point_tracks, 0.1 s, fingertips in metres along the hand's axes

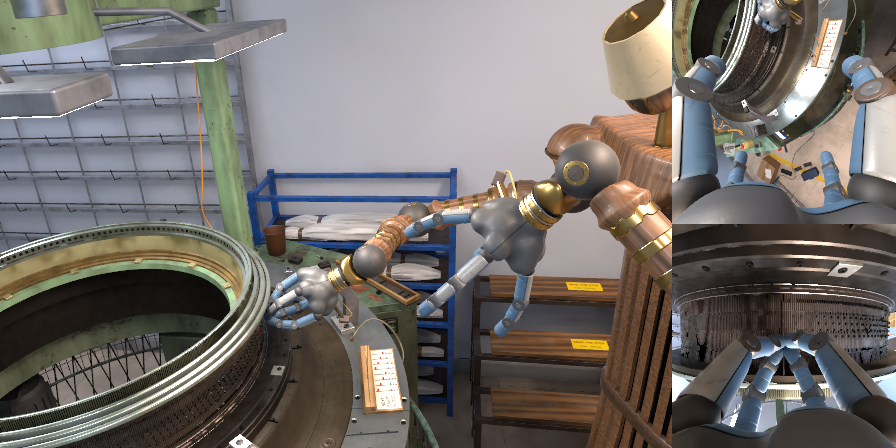R -157 227 1379, -84 49 22, -37 -24 -89, 2, tips 0 -10 179, 12 1 179, 0 11 179, -13 0 179. L 206 92 938, -49 59 64, 57 -34 75, 195, tips 0 110 179, 110 0 179, 0 -110 179, -110 0 179. Camera 996, -7 -91 -41
0: (312.1, 291.7, 1.353)
1: (274.1, 314.4, 1.389)
2: (270.0, 313.5, 1.369)
3 thumb: (0.000, -0.010, 0.179)
4 index: (0.012, 0.001, 0.179)
5 middle: (0.000, 0.011, 0.179)
6 ring: (-0.013, 0.000, 0.179)
10: (504.8, 236.7, 0.860)
11: (480.1, 253.1, 1.018)
12: (427.8, 305.6, 0.857)
13 thumb: (0.000, 0.110, 0.179)
14 index: (0.110, 0.000, 0.179)
15 middle: (0.000, -0.110, 0.179)
16 ring: (-0.110, 0.000, 0.179)

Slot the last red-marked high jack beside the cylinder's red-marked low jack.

0: (311.8, 293.5, 1.354)
1: (272.4, 314.2, 1.388)
2: (268.8, 313.4, 1.370)
3 thumb: (0.000, -0.007, 0.177)
4 index: (0.008, 0.002, 0.177)
5 middle: (-0.002, 0.005, 0.176)
6 ring: (-0.008, 0.002, 0.176)
10: (504.8, 236.6, 0.861)
11: (480.1, 253.1, 1.018)
12: (427.8, 305.4, 0.857)
